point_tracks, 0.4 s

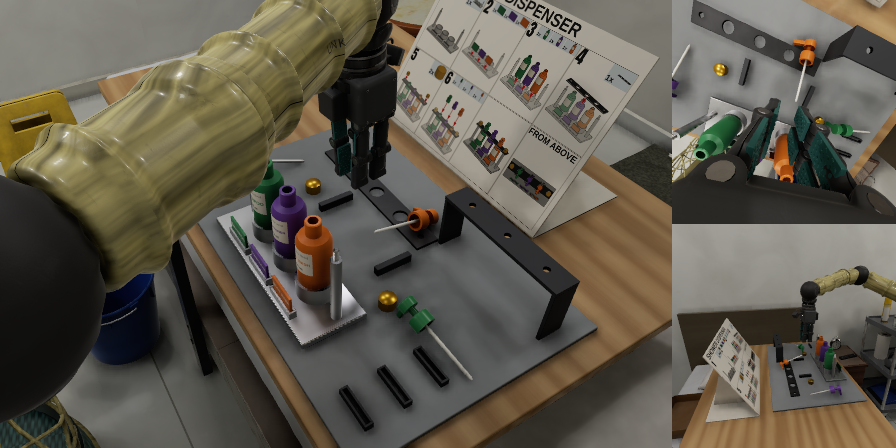R 32 -79 783, 4 70 71, 59 56 -59, 22. Camera 653, 0 -73 -69
0: (357.9, 83.2, 0.697)
1: (349.6, 154.7, 0.795)
2: (369.2, 170.7, 0.770)

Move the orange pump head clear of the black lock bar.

0: (394.1, 121.6, 0.744)
1: (386.2, 182.6, 0.844)
2: (406.3, 198.0, 0.820)
